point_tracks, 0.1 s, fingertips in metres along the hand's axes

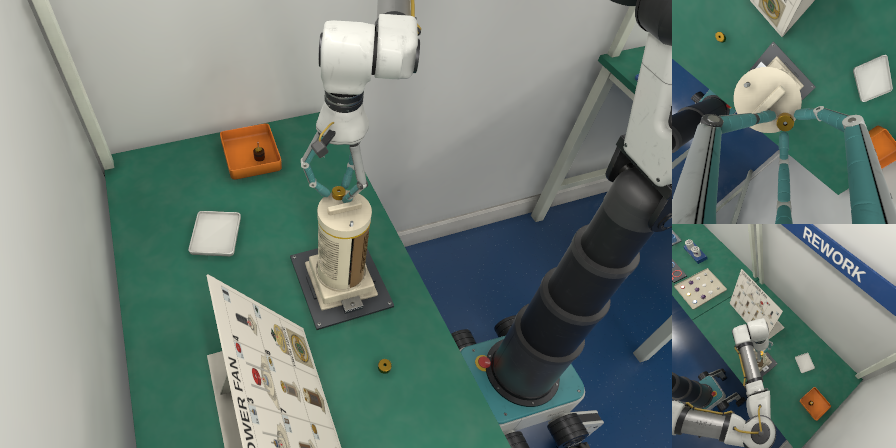R 7 -60 990, -3 64 77, -55 -65 52, 31, tips 0 -20 198, 20 12 199, -20 11 199. Base. Camera 979, 3 -63 -78
0: (341.0, 141.0, 0.897)
1: (346.6, 199.3, 0.976)
2: (331.0, 181.9, 1.003)
3 thumb: (0.000, -0.020, 0.198)
4 index: (0.020, 0.012, 0.199)
5 middle: (-0.020, 0.011, 0.199)
base: (0.000, 0.000, 0.000)

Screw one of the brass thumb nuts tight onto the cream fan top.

0: (341.5, 134.1, 0.884)
1: (347.7, 194.1, 0.962)
2: (331.1, 176.0, 0.990)
3 thumb: (0.000, -0.024, 0.200)
5 middle: (-0.019, 0.011, 0.199)
